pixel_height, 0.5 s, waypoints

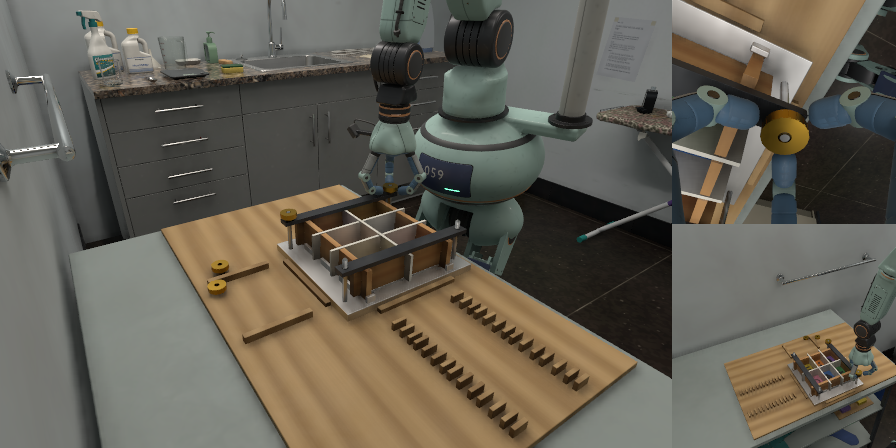R 109 359 830, 0 100 0, 89 0 45, 37, tips 0 -26 132, 23 13 133, -23 13 132. Base. Camera 446, 0 46 89, 100 1 0

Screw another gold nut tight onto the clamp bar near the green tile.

R389191087500478500492t500505500i496498500m504498500 B500500500
